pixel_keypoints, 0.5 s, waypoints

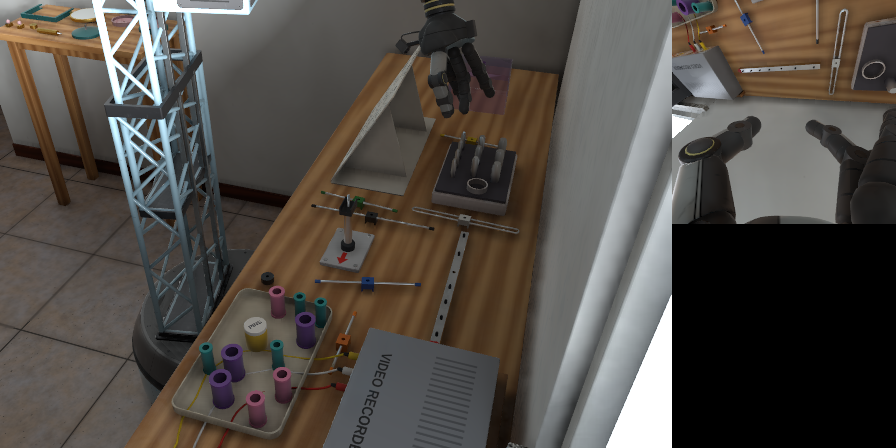R 240 -240 1308, 19 97 14, 53 -22 82, 61, tips 0 -44 176, 30 125 157, 0 40 178, -30 125 157. Camera 937, 0 -79 -61

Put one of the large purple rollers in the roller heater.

R597272437579370466613365437t500501500i500500500m500500500r500500500
